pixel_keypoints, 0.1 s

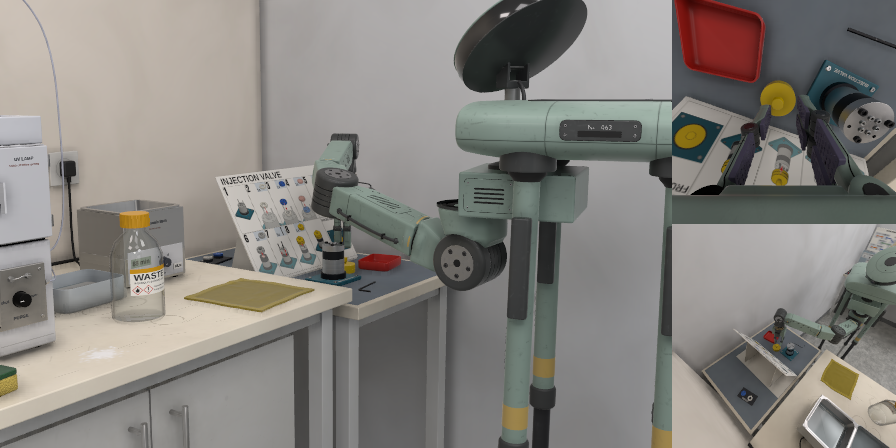R 23 40 2108, 0 99 17, -24 16 -96, 33. Base. Camera 477, 0 -99 -16

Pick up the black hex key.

R509442493507508489510511496
